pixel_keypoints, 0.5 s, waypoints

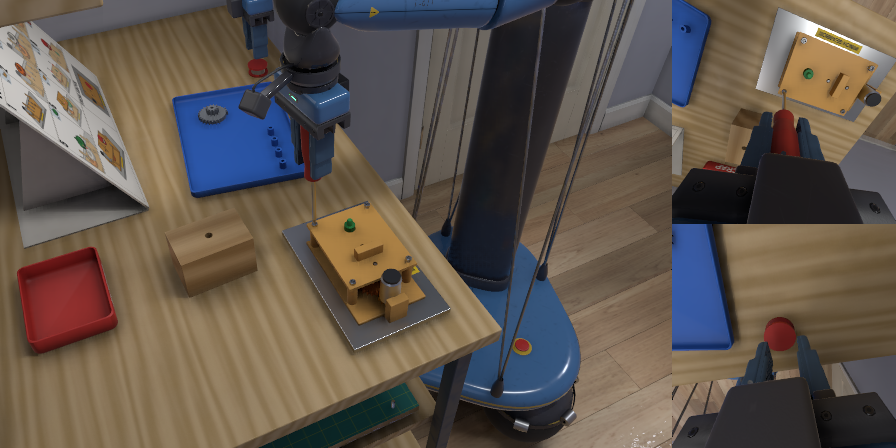R -158 -352 1277, 0 70 72, -45 -64 62, 30. L -30 -83 840, -1 70 71, 59 58 -57, 27. Base. Camera 723, 0 -70 -72

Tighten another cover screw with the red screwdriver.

R415151500425244500416226500 L473283497483401514468402481 B500500500
